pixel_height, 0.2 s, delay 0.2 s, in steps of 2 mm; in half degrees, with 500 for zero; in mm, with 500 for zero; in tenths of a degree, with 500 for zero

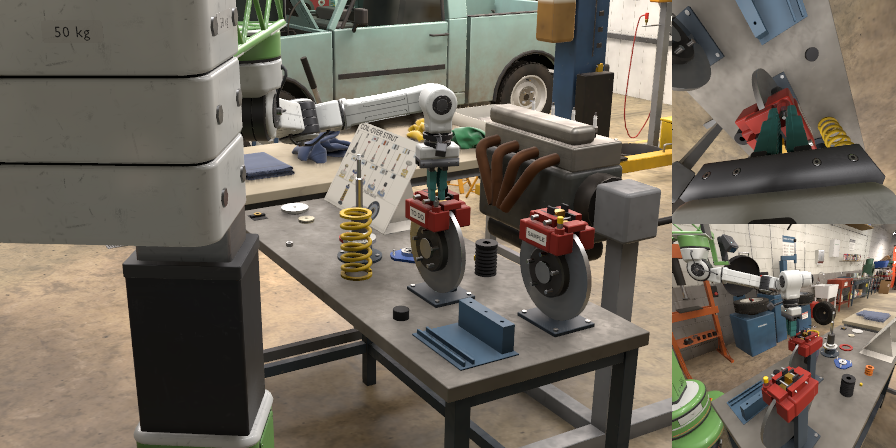R 231 612 2021, 0 100 0, -99 0 -17, 13. Base. Camera 1665, -1 32 95, 100 2 0

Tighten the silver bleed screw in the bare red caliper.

R436194526499391500500 B500500500
